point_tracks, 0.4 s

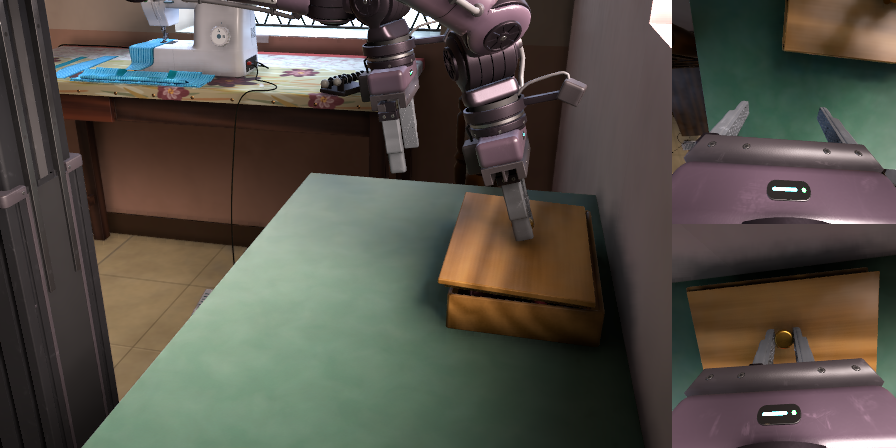R 223 0 866, 30 91 29, -27 37 -89, 25. L 95 -102 1007, 18 92 36, -25 39 -88, 100. Base. Camera 428, -1 -91 -41
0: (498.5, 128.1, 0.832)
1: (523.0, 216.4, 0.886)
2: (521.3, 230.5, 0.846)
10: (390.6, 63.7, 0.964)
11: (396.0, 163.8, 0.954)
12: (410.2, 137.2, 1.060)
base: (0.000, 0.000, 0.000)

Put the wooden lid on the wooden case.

0: (501.9, 127.9, 0.836)
1: (524.4, 219.2, 0.881)
2: (523.6, 225.6, 0.864)
10: (390.4, 63.6, 0.963)
11: (395.7, 163.7, 0.954)
12: (410.1, 137.1, 1.060)
